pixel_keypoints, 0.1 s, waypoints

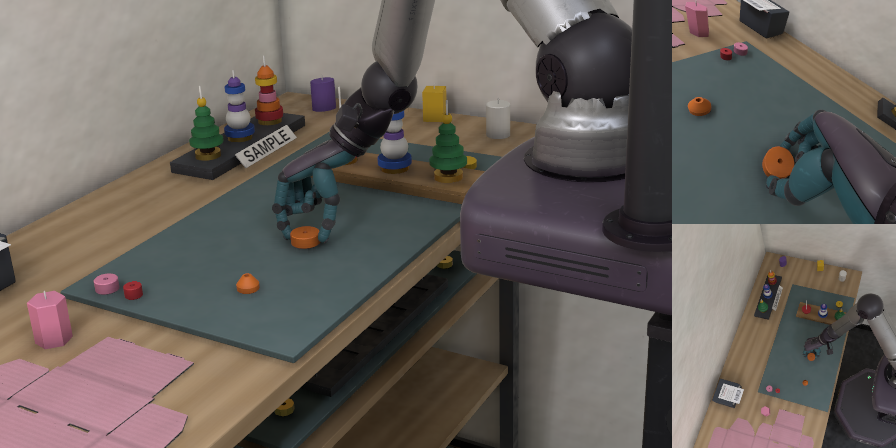R -44 11 1520, -2 99 17, -95 -7 31, 22, tips 15 20 124, 15 72 125, 6 43 68, -10 40 60, -21 39 54. Base. Camera 1504, -7 -91 -41

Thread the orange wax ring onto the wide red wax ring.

R471356501478484503459482500t500509499i501492499m500500498r500501498l500501498 B500500500
